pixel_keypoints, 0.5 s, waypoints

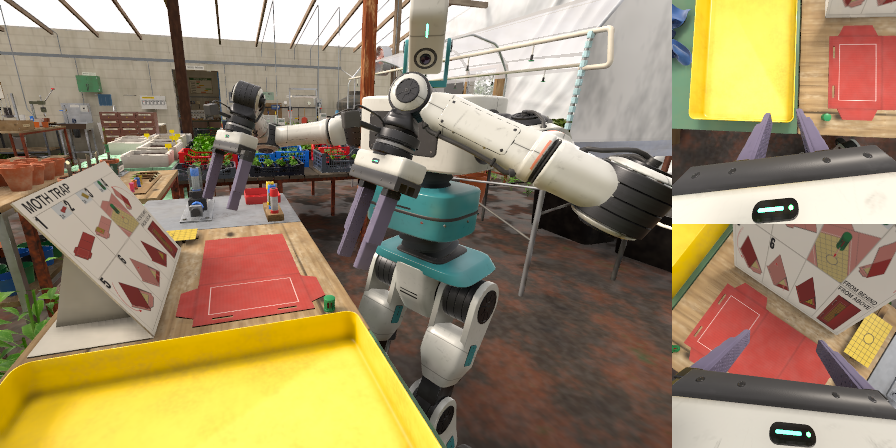R -286 -61 849, -28 96 6, -68 -25 69, 124. L 29 50 558, -34 93 14, -45 -29 85, 45. Base. Camera 403, 1 -95 -32

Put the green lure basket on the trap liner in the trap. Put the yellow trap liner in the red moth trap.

R366403614358475618352457626 L519477700495550704502571716 B500500500
